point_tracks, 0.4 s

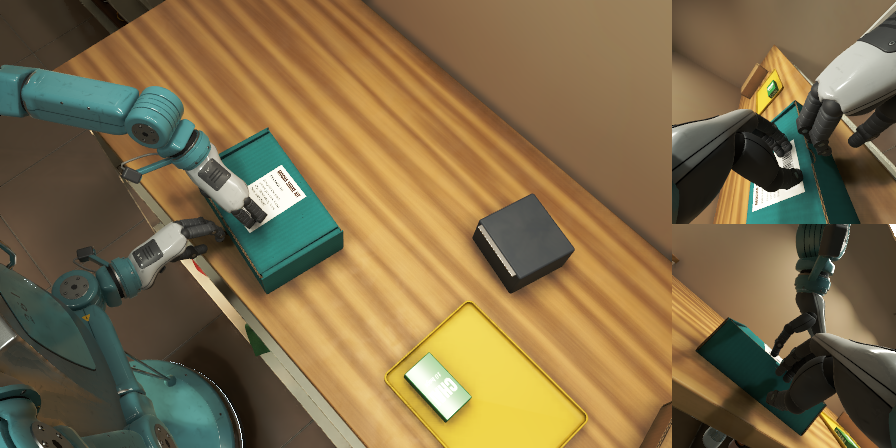R -216 28 1117, 57 -2 82, 61 -66 -44, 26, tips 15 27 125, 21 67 126, 4 67 126. L -159 -21 1107, 15 33 93, -78 -55 32, 30, tips 16 -24 125, 22 -68 125, 5 -69 126. Base. Camera 1858, -2 -43 -90
0: (148.2, 243.0, 1.018)
1: (198.6, 248.7, 1.127)
2: (213.0, 231.0, 1.107)
3: (0.015, 0.027, 0.125)
4: (0.021, 0.067, 0.126)
5: (0.004, 0.067, 0.126)
10: (215.9, 182.6, 0.995)
11: (228.1, 202.2, 1.115)
12: (250.2, 218.5, 1.099)
13: (0.016, -0.024, 0.125)
14: (0.022, -0.068, 0.125)
15: (0.005, -0.069, 0.126)
base: (0.000, 0.000, 0.000)

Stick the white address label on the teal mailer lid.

0: (163.5, 263.1, 0.954)
1: (207.6, 272.6, 1.070)
2: (231.3, 243.0, 1.044)
3: (0.015, 0.015, 0.125)
4: (0.021, 0.079, 0.126)
5: (0.004, 0.079, 0.126)
10: (233.5, 170.6, 1.007)
11: (245.5, 192.4, 1.127)
12: (267.4, 208.0, 1.109)
13: (0.015, -0.025, 0.125)
14: (0.021, -0.069, 0.125)
15: (0.004, -0.069, 0.126)
